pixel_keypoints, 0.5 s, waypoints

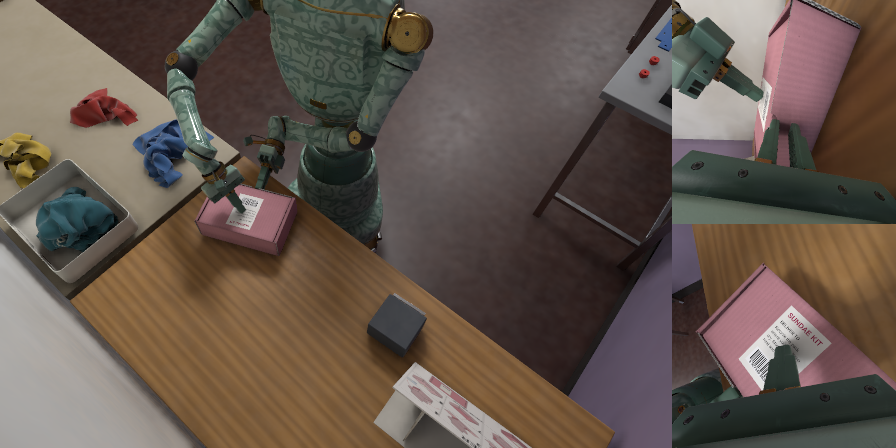R -283 -47 1455, 42 71 57, -73 63 -24, 0. L -237 -116 1534, -28 93 -24, 8 27 96, 15. Base. Camera 1334, 0 -50 -86

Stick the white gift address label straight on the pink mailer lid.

R387416514412459515407465515 L436394499424446497423443502 B500500500
